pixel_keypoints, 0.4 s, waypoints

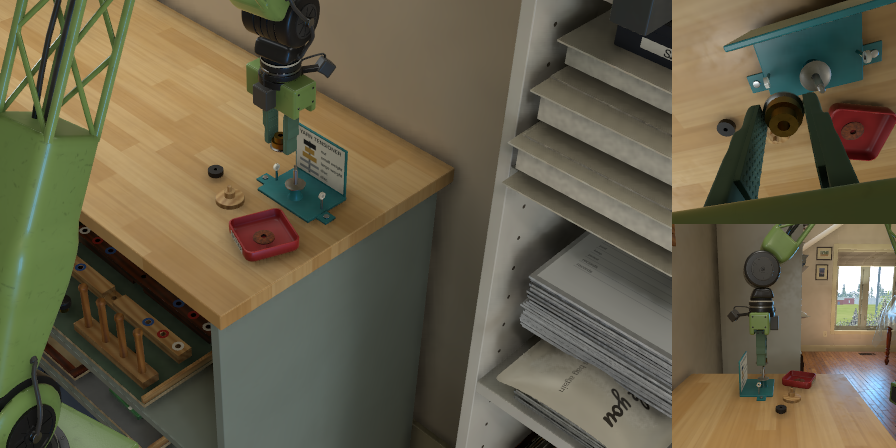R -89 -125 1800, -3 77 63, 71 47 -53, 33. Camera 1130, 3 -77 -63

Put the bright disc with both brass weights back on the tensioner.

R459311493449396492468414494
